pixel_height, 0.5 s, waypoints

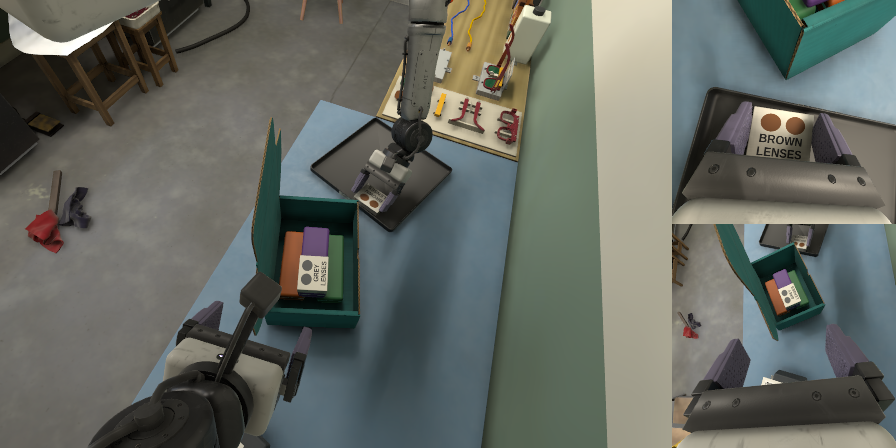R -56 406 104, 19 70 69, 96 0 -27, 94. L 140 694 511, -45 70 -55, -77 0 64, 73. Base. Camera 723, 7 85 53, 100 -8 0

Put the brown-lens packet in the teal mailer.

R256333317 L376183097500500500498 B500500500
